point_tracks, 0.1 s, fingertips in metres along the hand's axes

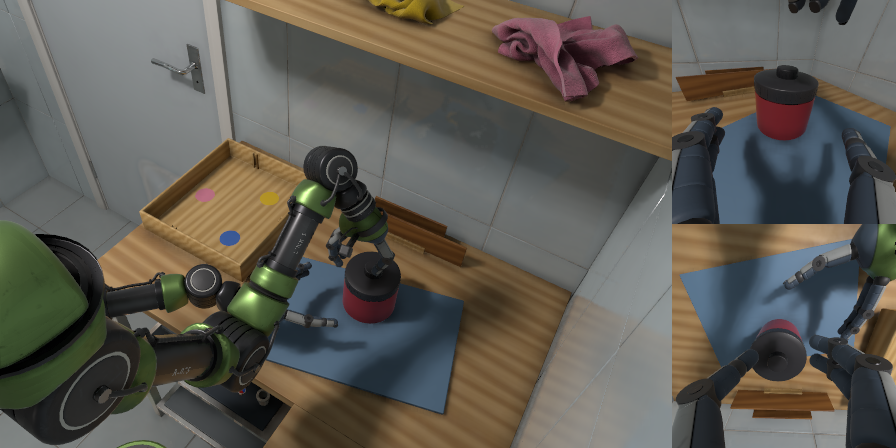R 44 76 1083, -5 67 74, -93 -31 21, 56, tips 0 -37 146, 12 36 146, -12 36 146. L -41 152 1169, 88 -10 47, 40 69 -60, 126, tips 0 75 146, 12 -74 147, -12 -74 147. Base. Camera 1071, 5 -67 -74
0: (362.9, 220.8, 0.994)
1: (375.6, 267.9, 1.075)
2: (339.7, 255.6, 1.091)
3 thumb: (0.000, -0.037, 0.146)
4 index: (0.012, 0.036, 0.146)
5 middle: (-0.012, 0.036, 0.146)
10: (262.9, 304.1, 1.112)
11: (329.5, 321.8, 1.125)
12: (303.2, 269.1, 1.213)
13 thumb: (0.000, 0.075, 0.146)
14 index: (0.012, -0.074, 0.147)
15 middle: (-0.012, -0.074, 0.147)
base: (0.000, 0.000, 0.000)

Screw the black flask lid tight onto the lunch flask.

done
